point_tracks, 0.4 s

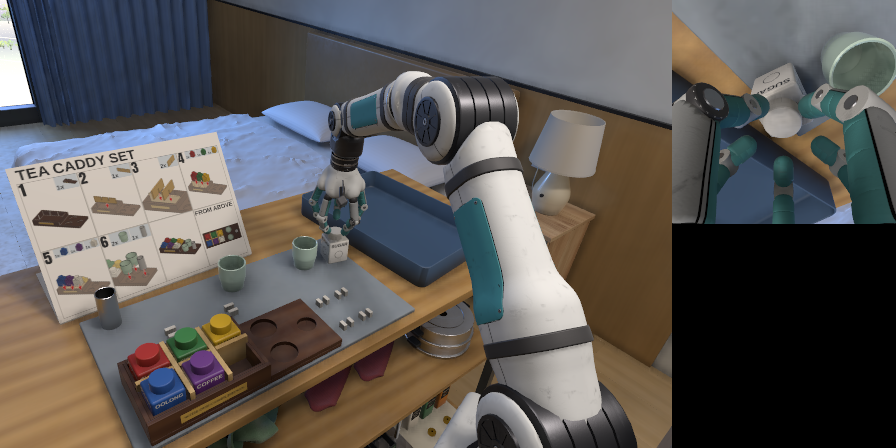R 1 -4 1073, -11 82 57, -57 -52 64, 49, tips 0 -33 147, 31 -10 147, 19 26 146, -19 26 146, -31 -10 146. Camera 651, 8 -86 -51
0: (341.2, 176.3, 1.005)
1: (344.0, 229.0, 1.051)
2: (327.1, 213.9, 1.095)
3: (0.000, -0.033, 0.147)
4: (0.031, -0.010, 0.147)
5: (0.019, 0.026, 0.146)
6: (-0.019, 0.026, 0.146)
7: (-0.031, -0.010, 0.146)

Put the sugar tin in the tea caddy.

0: (340.6, 183.0, 1.013)
1: (343.7, 235.0, 1.059)
2: (327.2, 219.8, 1.103)
4: (0.030, -0.010, 0.147)
5: (0.018, 0.026, 0.146)
6: (-0.019, 0.025, 0.146)
